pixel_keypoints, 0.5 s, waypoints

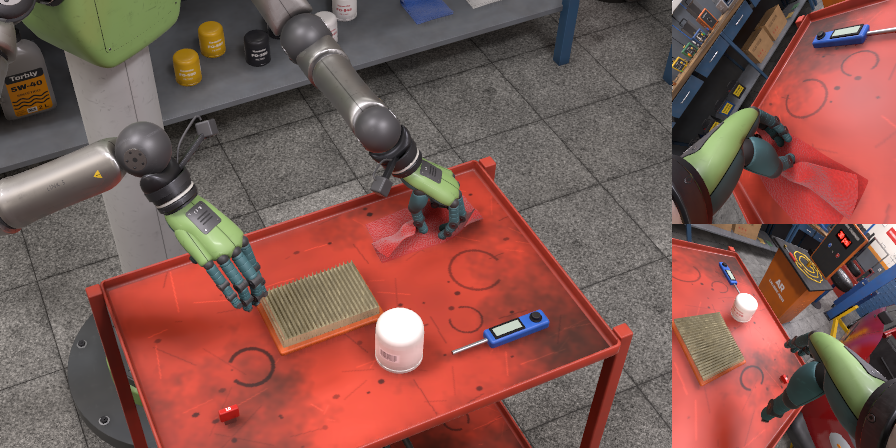R -154 71 1438, 2 69 72, 81 41 -42, 96, tips 15 -12 123, 21 106 124, 4 106 125, -13 107 122, -28 104 102. L 165 8 1732, -1 69 72, -99 -12 10, 18, tips 15 -31 124, 23 -64 125, 6 -64 124, -10 -40 66, -21 -39 60. Camera 1275, -2 -69 -72

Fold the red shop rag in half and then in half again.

R382485500 L596430502573502502608509501t500510500i500487501m500486500r500500500l501500500
